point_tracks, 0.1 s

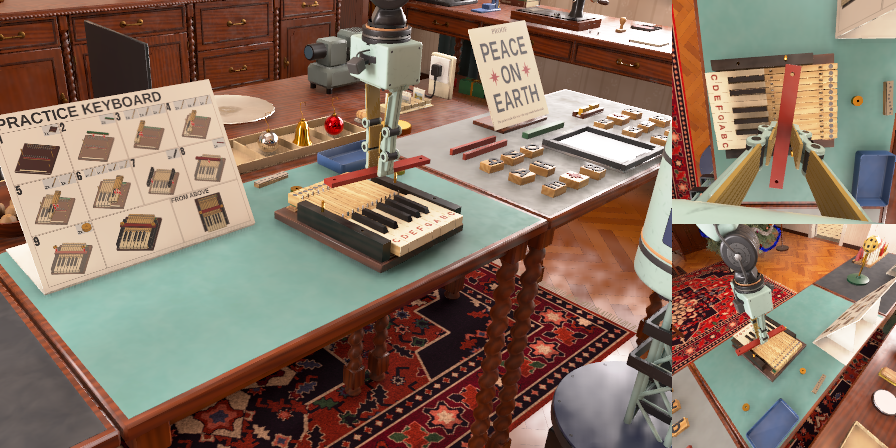R 87 -126 1338, -2 89 46, -54 -40 74, 27. Base. Camera 624, 3 -89 -45
0: (381.9, 101.2, 1.283)
1: (385.9, 163.5, 1.321)
2: (372.0, 155.9, 1.355)
base: (0.000, 0.000, 0.000)

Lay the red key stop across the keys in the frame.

0: (367.9, 105.8, 1.273)
1: (368.0, 166.1, 1.322)
2: (360.7, 163.0, 1.335)
